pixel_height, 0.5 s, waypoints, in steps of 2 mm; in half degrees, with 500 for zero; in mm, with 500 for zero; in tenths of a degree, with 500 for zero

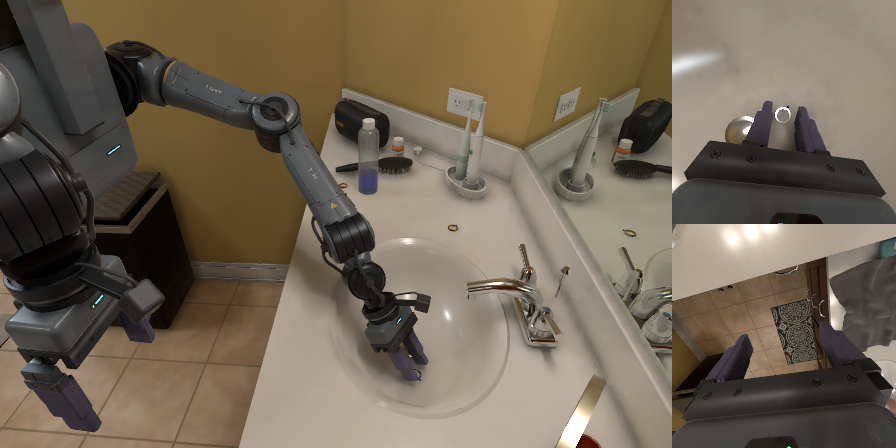R -245 374 270, 1 100 0, -15 0 -99, 94. L 130 702 505, 47 82 -34, -58 0 -81, 33. Base. Camera 1515, -2 58 81, 100 3 0

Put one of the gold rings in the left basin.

R113370571 L436272473498475496511
